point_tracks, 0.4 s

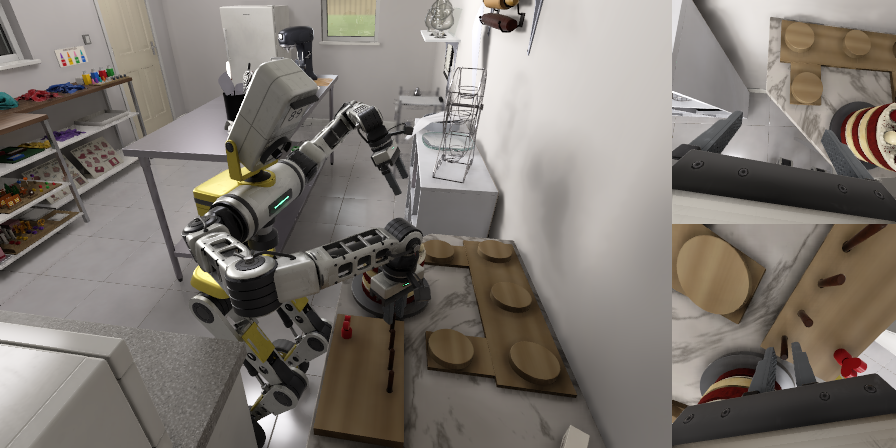R 129 202 809, 1 85 53, -81 32 -50, 22. L 196 -127 1101, 48 82 32, -32 50 -80, 110. Base. Camera 676, 0 -85 -53
0: (397.3, 271.8, 0.745)
1: (399.6, 309.4, 0.819)
2: (385.7, 317.8, 0.798)
10: (382.5, 146.2, 1.062)
11: (395.7, 190.5, 1.049)
12: (403.4, 172.9, 1.153)
base: (0.000, 0.000, 0.000)

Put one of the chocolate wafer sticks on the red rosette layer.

0: (397.4, 271.7, 0.745)
1: (397.4, 310.7, 0.816)
2: (387.8, 316.4, 0.801)
